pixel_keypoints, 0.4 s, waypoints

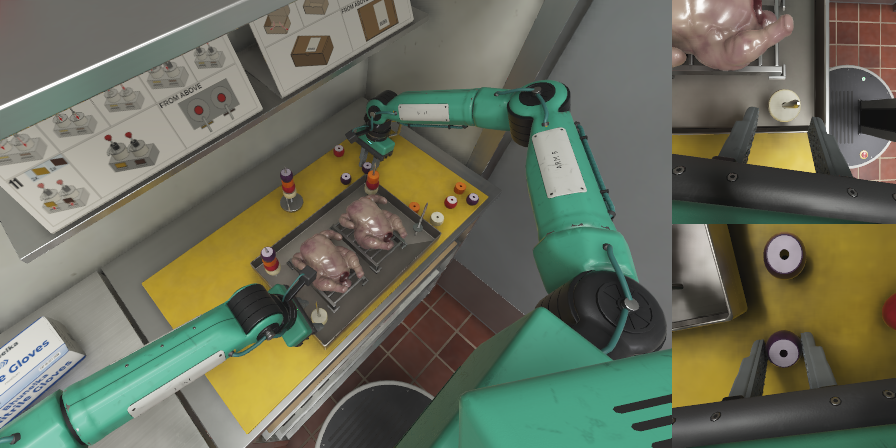R 97 -176 1071, -13 61 78, -68 -63 38, 34. L -55 197 746, 36 26 90, 56 71 -43, 49. Base. Camera 856, 0 -52 -86

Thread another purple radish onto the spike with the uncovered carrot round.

R541358473538414477527401474 L446633500 B500500500
